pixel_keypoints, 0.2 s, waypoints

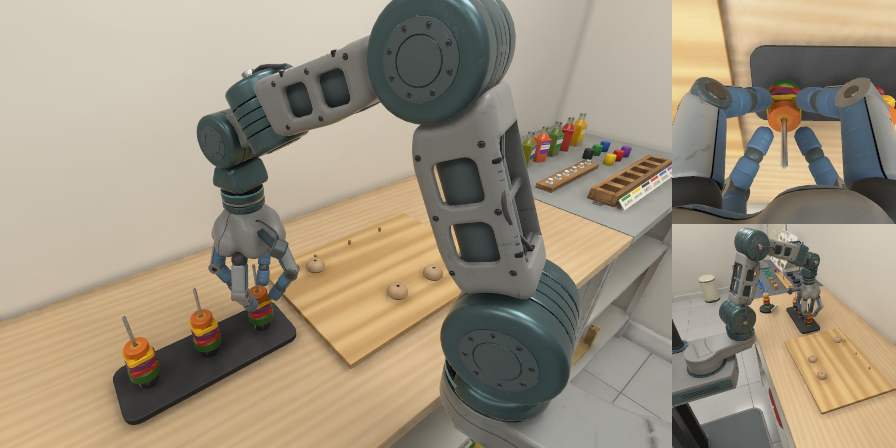R -131 108 632, 1 85 52, -99 -7 12, 41, tips 0 -30 157, 30 0 157, 0 30 157, -30 0 157. Base. Camera 516, -1 -86 -52

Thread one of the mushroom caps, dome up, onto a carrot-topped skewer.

R411491486439588487400582488t500500500i500500500m500500500r500500500 B500500500
